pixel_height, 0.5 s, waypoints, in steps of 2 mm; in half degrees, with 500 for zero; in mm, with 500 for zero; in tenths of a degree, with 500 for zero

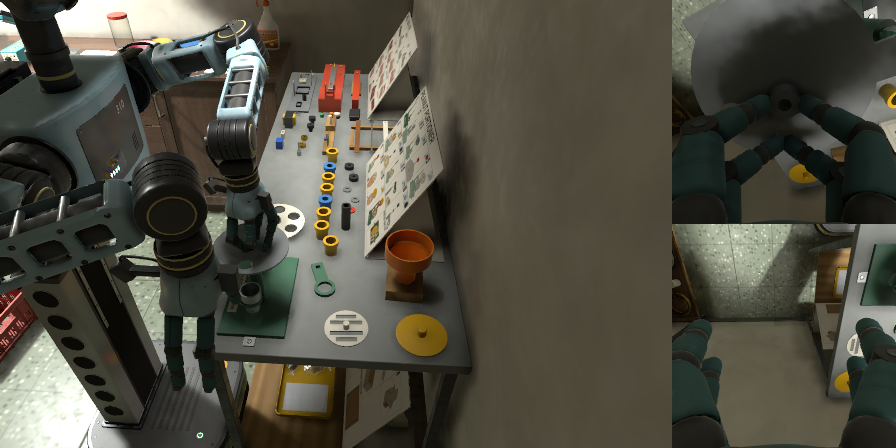R -162 484 359, 0 100 0, 6 0 100, 112, tips 19 -66 131, 19 66 131, -19 66 131, -19 -66 131. L -149 588 650, 8 100 -4, 44 0 90, 18, tips 19 17 130, 19 -17 131, -19 -6 127, -19 6 127. Base. Camera 1631, 0 64 77, 100 0 0

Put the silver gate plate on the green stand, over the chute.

R208333574t500500500i500500500m500500500r500500500 L257246516500500500485t500487495i500522490m500509495r500491495 B500500500
